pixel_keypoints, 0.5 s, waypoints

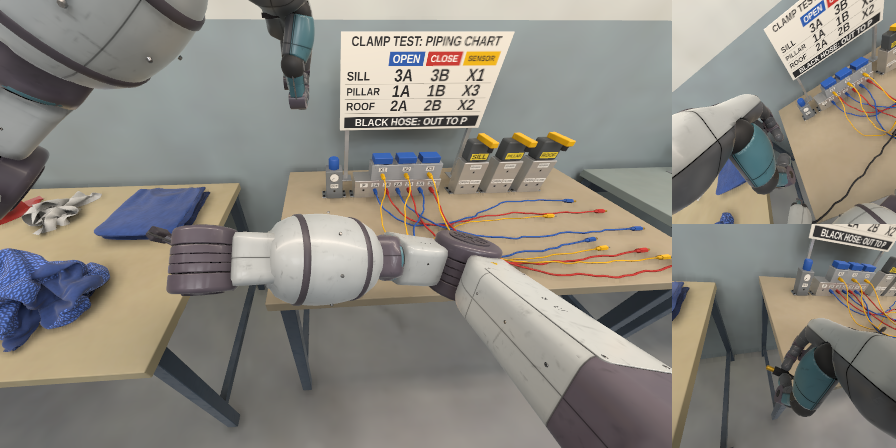R -211 119 548, -34 64 68, 47 -52 72, 0, tips 24 41 133, 28 68 136, 9 55 79. L -58 -196 390, 0 77 64, 7 64 -76, 13, tips 24 -34 133, 26 -81 135, 8 -55 93. Base. Head -4 40. Camera 530, 0 -77 -64

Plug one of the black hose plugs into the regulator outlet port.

R433498648426541640431539627t500508497i501492495m500500500 L457178500465327506466321496t500501500i500501500m500500500 B500500500
